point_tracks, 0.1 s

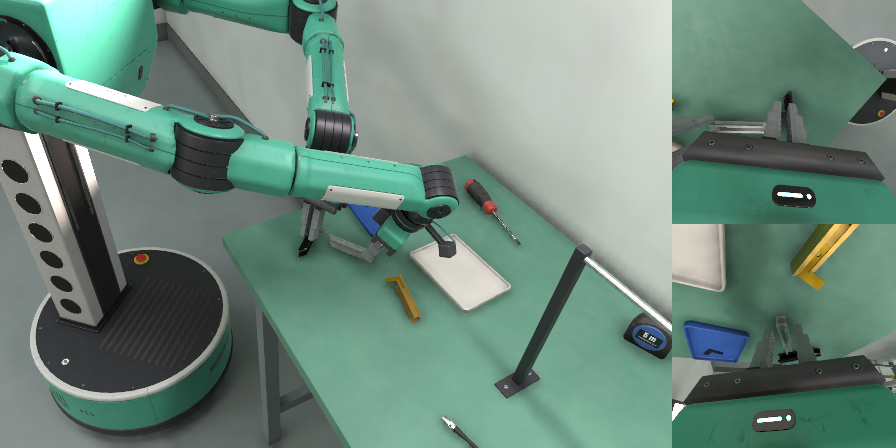R 71 48 1078, -45 49 75, -47 59 -66, 28. L -51 15 1073, -19 84 50, -82 -42 39, 9. Camera 793, 6 -74 -67
0: (404.9, 216.8, 0.988)
1: (376.6, 240.0, 1.093)
2: (366.2, 255.1, 1.062)
10: (319.8, 175.8, 1.012)
11: (302.9, 227.5, 1.078)
12: (314.7, 233.8, 1.067)

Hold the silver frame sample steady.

0: (403.5, 221.5, 0.997)
1: (375.6, 244.1, 1.102)
2: (365.3, 259.2, 1.071)
10: (319.7, 175.8, 1.012)
11: (304.7, 228.4, 1.077)
12: (312.9, 232.8, 1.069)
